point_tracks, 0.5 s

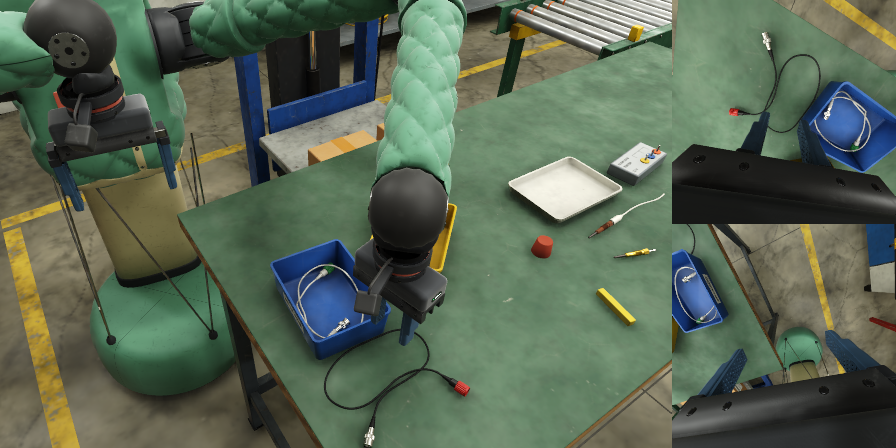R -284 -47 680, -1 74 67, -92 26 -30, 110. L 77 138 691, -1 74 67, -71 -47 52, 40. Camera 680, 0 -74 -67
0: (96.7, 108.3, 0.600)
1: (173.1, 176.5, 0.700)
2: (72.6, 200.0, 0.660)
10: (399.3, 263.0, 0.610)
11: (374.6, 311.2, 0.706)
12: (408.3, 336.4, 0.675)

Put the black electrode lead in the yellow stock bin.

0: (97.0, 108.7, 0.600)
1: (173.3, 176.8, 0.700)
2: (72.8, 200.3, 0.660)
10: (411.4, 299.1, 0.627)
11: (389.0, 339.0, 0.725)
12: (416.5, 369.5, 0.689)
